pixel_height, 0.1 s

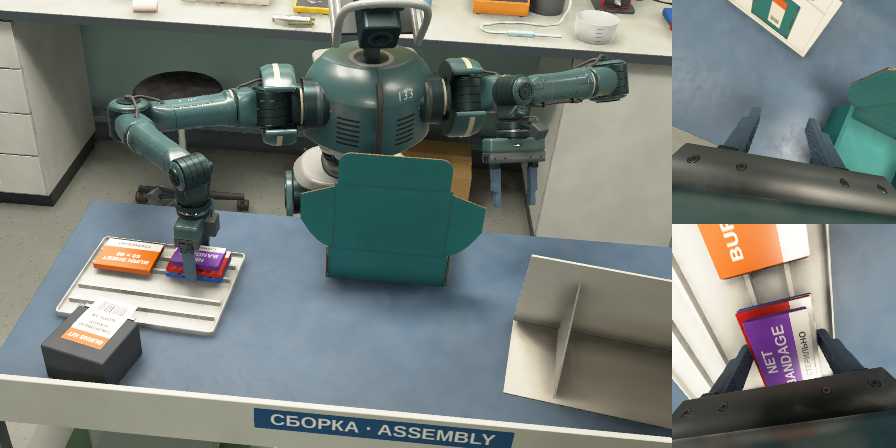R -239 984 1260, 0 100 1, 16 -1 99, 81. L 376 854 1316, 7 88 -47, -99 0 -15, 58. Base. Camera 1013, 2 57 82, 100 -3 0

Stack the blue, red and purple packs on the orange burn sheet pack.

R197261029500500500495 L513199159500500500500 B500500500
